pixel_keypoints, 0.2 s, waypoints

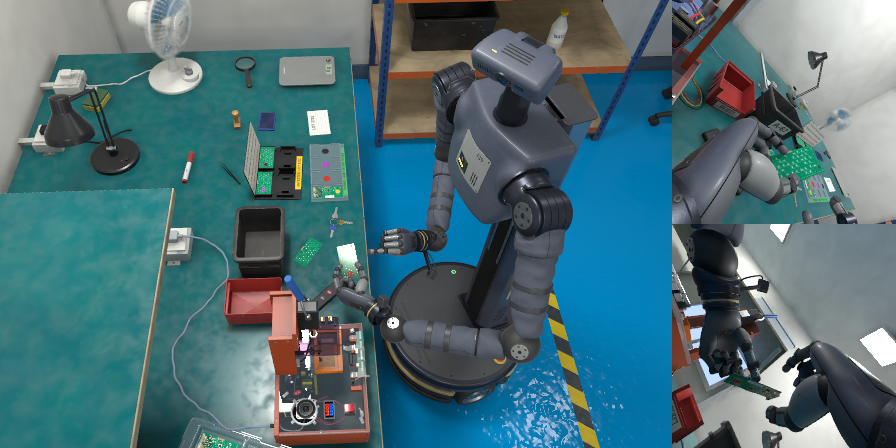R 102 77 1649, -99 12 0, -1 -8 -100, 35, tips 15 12 124, 15 82 126, 7 43 71, -10 41 64, -21 39 58. L 35 119 1635, -5 -79 61, 99 -12 -7, 20, tips 15 -22 124, 15 -69 125, 7 -45 63, -10 -42 56, -22 -42 51. Base. Camera 1542, 0 -59 -81

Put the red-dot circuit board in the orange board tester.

R580533497538542503538539498t500499500i500501500m500500502r500500502l500500501 L520628468522573477512575476t500492498i501507498m500500500r499499500l500500500 B500500500
